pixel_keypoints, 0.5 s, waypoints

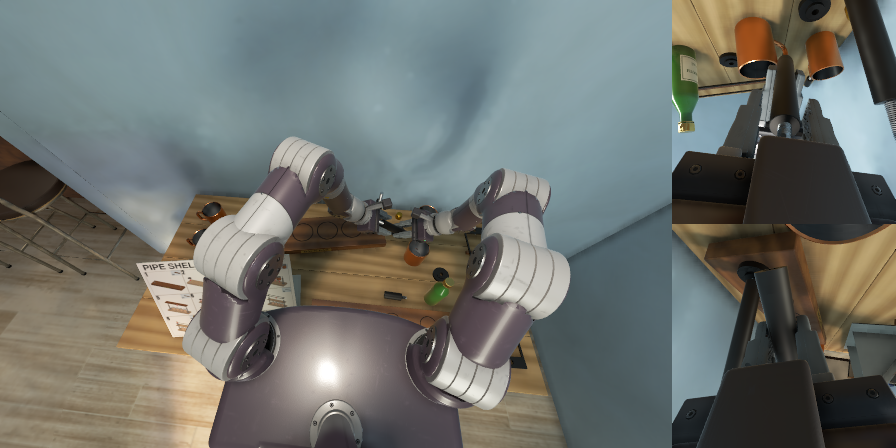R 220 23 868, -62 16 77, -9 96 -27, 26. L 166 4 813, 69 26 68, 10 -96 27, 43. Base. Camera 891, 0 -54 -84

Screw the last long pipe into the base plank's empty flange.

R591501499561502497560515501 L527485500549493495548507505 B500500500
